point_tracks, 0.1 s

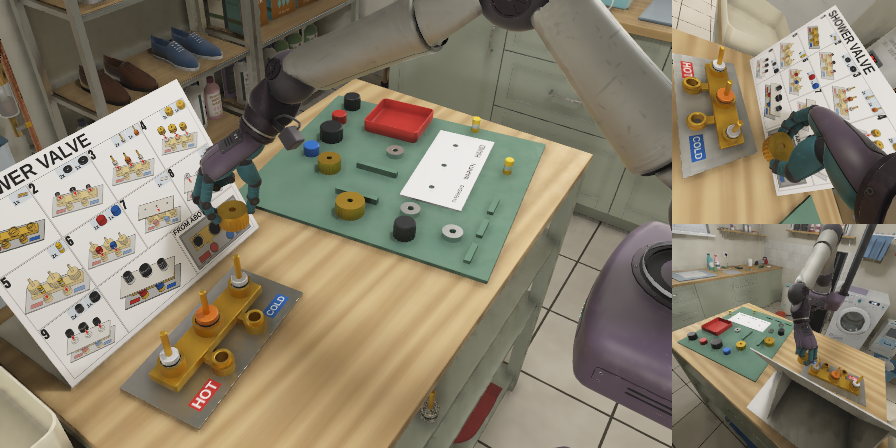R -167 -22 945, 0 76 65, -95 20 -23, 39, tips 15 19 124, 24 74 125, 6 72 125, -10 42 56, -22 42 51. Base. Camera 1577, 0 -77 -64
0: (221.5, 145.8, 0.868)
1: (249.3, 205.5, 0.952)
2: (212.9, 212.8, 0.938)
3: (0.015, 0.019, 0.124)
4: (0.024, 0.074, 0.125)
5: (0.006, 0.072, 0.125)
6: (-0.010, 0.042, 0.056)
7: (-0.022, 0.042, 0.051)
base: (0.000, 0.000, 0.000)

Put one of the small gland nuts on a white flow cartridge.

0: (204.6, 164.0, 0.826)
1: (229.6, 224.4, 0.911)
2: (202.4, 233.8, 0.894)
3: (0.019, 0.056, 0.112)
4: (0.022, 0.055, 0.120)
5: (0.005, 0.054, 0.118)
6: (-0.010, 0.042, 0.057)
